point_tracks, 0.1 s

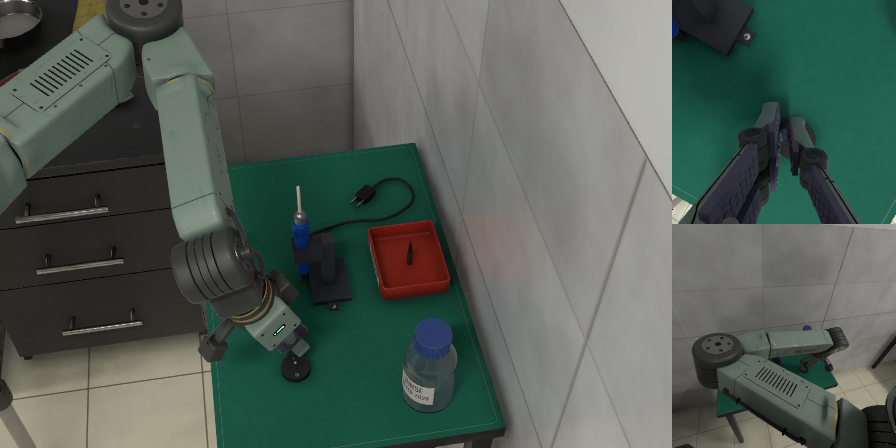R -54 151 1175, 31 44 84, 62 57 -53, 6. Camera 1020, -2 -67 -74
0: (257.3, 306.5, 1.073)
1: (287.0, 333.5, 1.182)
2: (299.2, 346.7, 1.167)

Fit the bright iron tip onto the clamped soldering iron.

0: (255.7, 295.7, 1.058)
1: (287.4, 325.6, 1.164)
2: (296.8, 335.7, 1.154)
